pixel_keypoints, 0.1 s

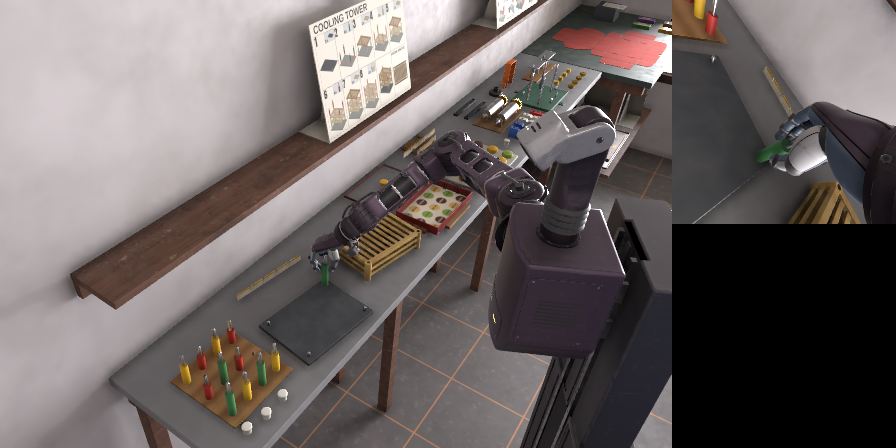R -30 115 1518, 0 79 61, -96 -17 21, 19, tips 12 24 104, 20 55 105, 4 55 105, -9 36 47, -18 35 43. Base. Camera 1090, 1 -79 -61

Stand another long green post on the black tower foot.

R487508498496565498480560499t501498500i500503500m500503501r500499505l500499503 B500500500
